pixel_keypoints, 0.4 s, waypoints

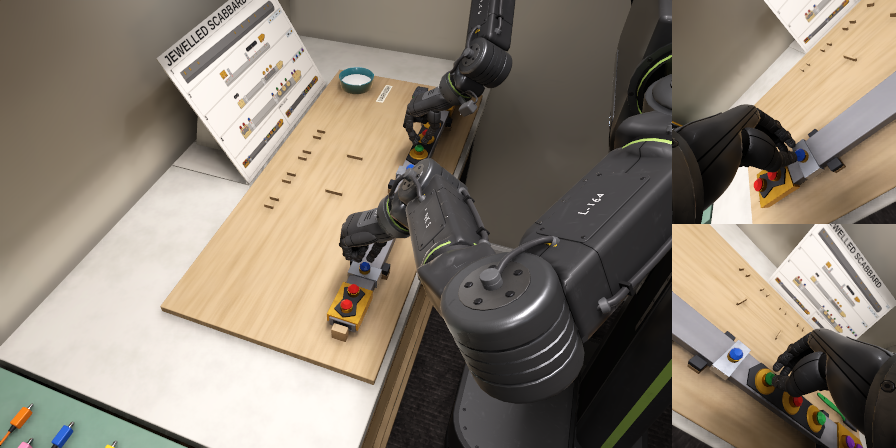R 170 -171 1074, 3 70 72, -93 -24 27, 3, tips 12 32 104, 20 48 106, 5 48 106, -8 34 55, -18 33 50. L 47 50 861, 3 70 72, 93 24 -28, 4, tips 13 -31 105, 20 -47 106, 6 -48 105, -8 -34 56, -18 -32 50. Base. Camera 744, -3 -70 -71

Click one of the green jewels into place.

R587304511586382511577380509t500500500i500501500m500500500r500500501l500500501 L528464500534546501522543499t500500500i501500499m500500500r500500500l500500500 B500500500
